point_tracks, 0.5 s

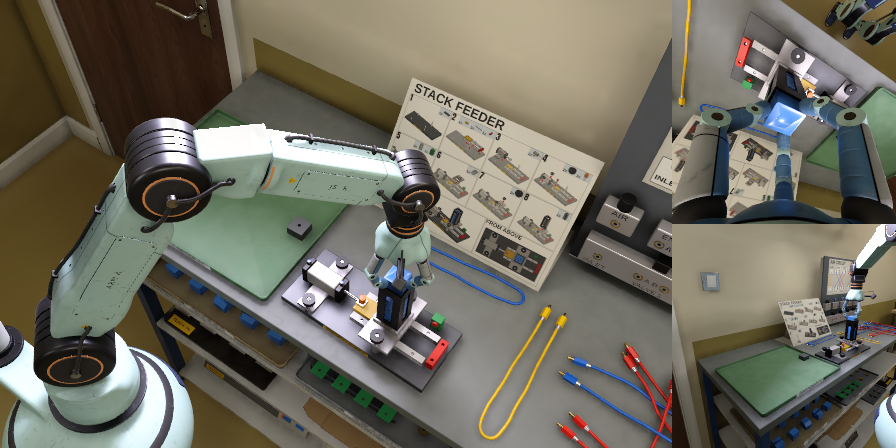R 110 91 1183, 1 60 80, -79 -48 37, 38, tips 0 -25 146, 25 13 146, -24 13 146. Base. Camera 2104, -1 -60 -80
0: (402.5, 234.5, 1.087)
1: (411.2, 283.1, 1.172)
2: (383.8, 266.2, 1.194)
3: (0.000, -0.025, 0.146)
4: (0.025, 0.013, 0.146)
5: (-0.024, 0.013, 0.146)
base: (0.000, 0.000, 0.000)

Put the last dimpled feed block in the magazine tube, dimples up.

0: (402.3, 235.8, 1.090)
1: (407.4, 282.0, 1.178)
2: (387.2, 269.5, 1.194)
3: (0.000, -0.022, 0.145)
4: (0.020, 0.012, 0.145)
5: (-0.019, 0.011, 0.144)
